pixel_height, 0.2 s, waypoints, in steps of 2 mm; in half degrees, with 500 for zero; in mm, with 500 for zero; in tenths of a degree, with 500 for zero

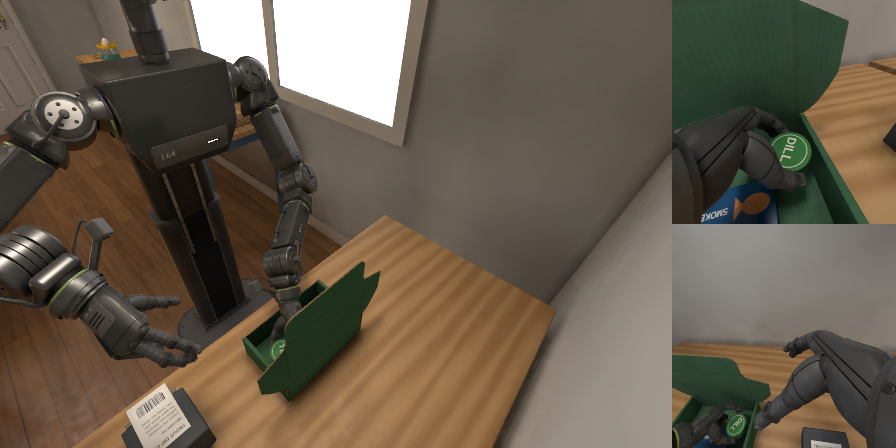R -212 411 246, 55 74 38, 56 0 -83, 81, tips 13 -11 103, 20 89 104, 5 90 105, -8 34 56, -18 33 51. L -102 688 350, -34 83 -44, -80 0 61, 50, tips 12 -7 105, 20 -69 105, 5 -70 106, -9 -36 47, -18 -35 43. Base. Camera 1563, 2 65 76, 100 -3 0

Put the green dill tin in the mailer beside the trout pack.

R181325576500500500500t500500500i500500500m500500500r500500500l500500500 L284359416500500500485t501484499i499507499m500509498r500500500l500500500 B500500500
